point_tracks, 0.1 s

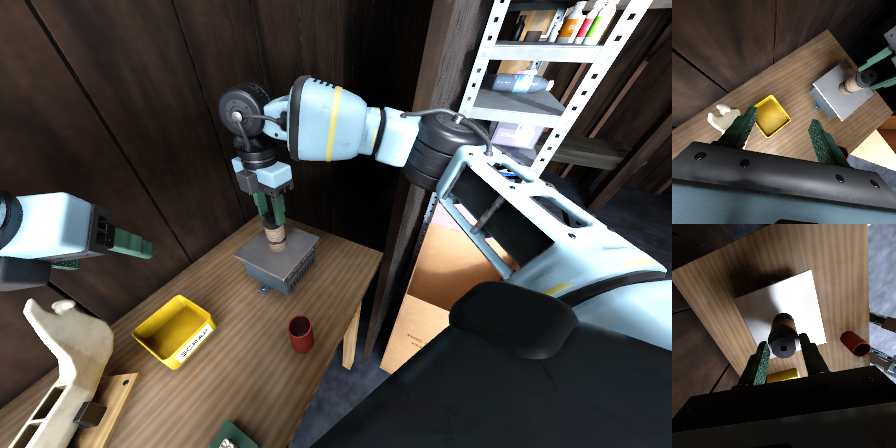R -140 -21 487, -1 77 64, 83 36 -43, 42. L -292 39 285, -12 31 94, 97 -14 18, 73. Base. Camera 478, 0 -77 -64
0: (259.2, 161.2, 0.411)
1: (261.0, 208.6, 0.501)
2: (280.9, 218.5, 0.474)
10: (-25.9, 225.7, 0.172)
11: (146.7, 247.7, 0.293)
12: (62.3, 259.9, 0.277)
base: (0.000, 0.000, 0.000)

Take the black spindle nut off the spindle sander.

0: (258.7, 161.5, 0.411)
1: (266.7, 206.3, 0.509)
2: (275.0, 221.4, 0.467)
10: (-25.1, 225.8, 0.172)
11: (147.1, 247.8, 0.293)
12: (62.7, 260.0, 0.277)
